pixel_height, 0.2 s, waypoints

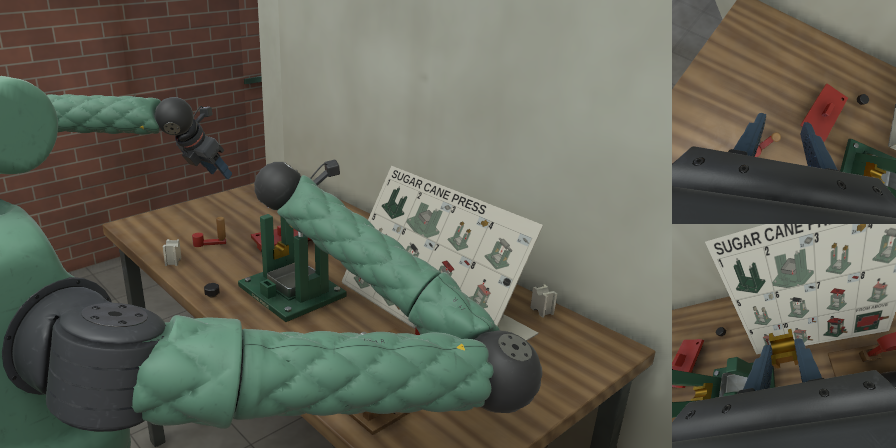R 19 566 1193, 59 64 49, 64 -1 -77, 31. L -302 581 1569, 37 82 44, 77 -1 -64, 50. Base. Camera 784, 0 42 91, 100 0 0

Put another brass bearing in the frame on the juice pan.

R325217227500501501470 L219170203500501500500 B500500500
